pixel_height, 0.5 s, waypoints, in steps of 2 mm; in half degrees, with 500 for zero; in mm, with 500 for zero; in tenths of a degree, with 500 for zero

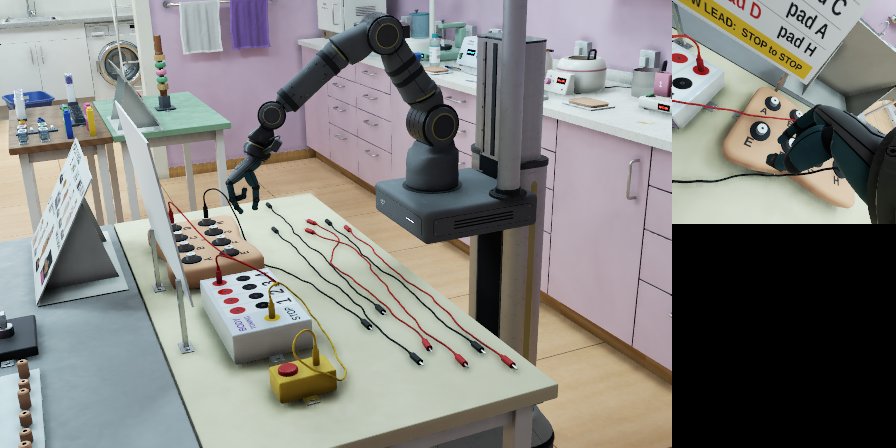R -225 551 1666, 19 96 -18, -97 16 -17, 10, tips 13 23 105, 13 56 105, 5 36 61. Base. Camera 1456, -1 34 94, 100 4 0

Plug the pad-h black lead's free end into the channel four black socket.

R294235441471504521500t500500500i500499500m500500502 B500500500
